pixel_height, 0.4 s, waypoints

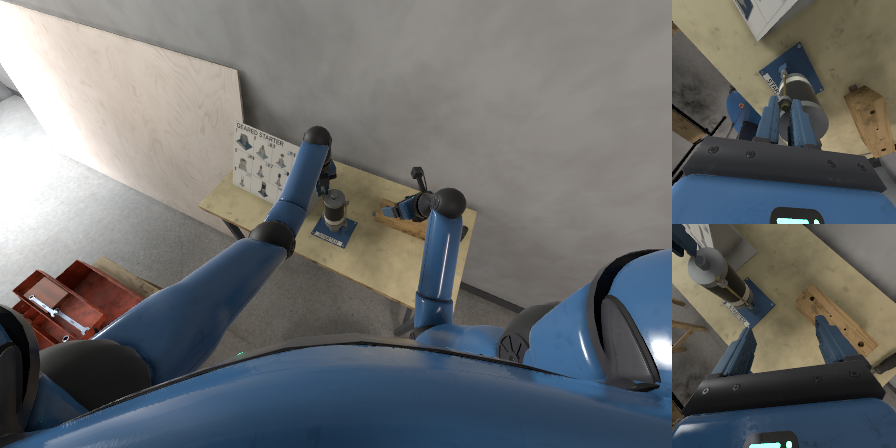R 196 630 442, -27 80 54, 88 -2 47, 80. L -50 681 544, 0 100 0, 94 0 34, 17. Base. Camera 922, 0 86 51, 100 0 0

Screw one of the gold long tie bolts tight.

R397205292 L321190241500465500500 B500500500
